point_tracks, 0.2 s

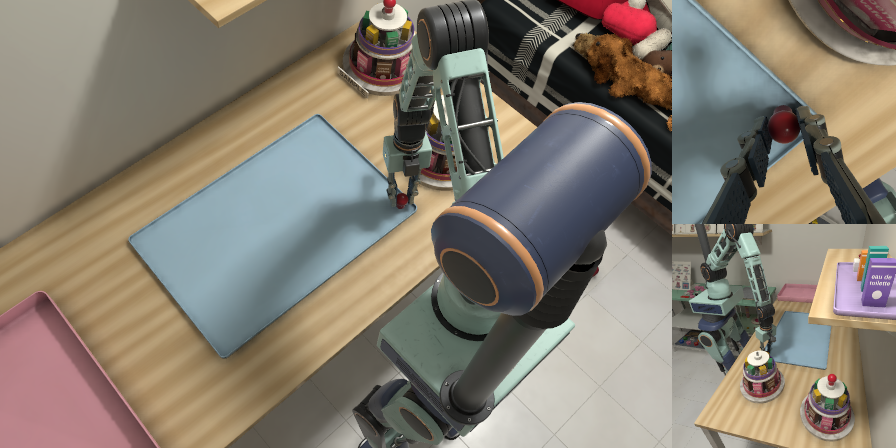R 157 -66 1565, 1 60 80, 98 -15 10, 29. Base. Camera 1374, 2 -49 -87
0: (404.8, 160.9, 1.469)
1: (390.9, 196.7, 1.563)
2: (411.0, 193.7, 1.568)
base: (0.000, 0.000, 0.000)

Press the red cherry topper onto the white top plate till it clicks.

0: (408.0, 151.1, 1.448)
1: (396.4, 187.5, 1.542)
2: (411.4, 185.4, 1.545)
